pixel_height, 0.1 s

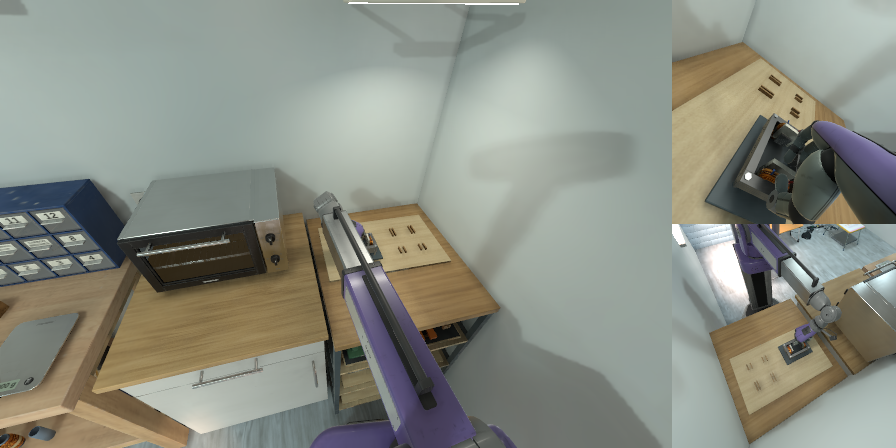R 63 709 698, -7 100 0, 100 7 6, 3, tips 17 31 104, 18 64 105, 6 35 84, -9 31 77, -18 32 69. Base. Camera 787, 0 66 75, 100 0 0

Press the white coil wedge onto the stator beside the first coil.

R351242078500500500499t500500500i500500500m500501503r500500500l500501501 B500500500
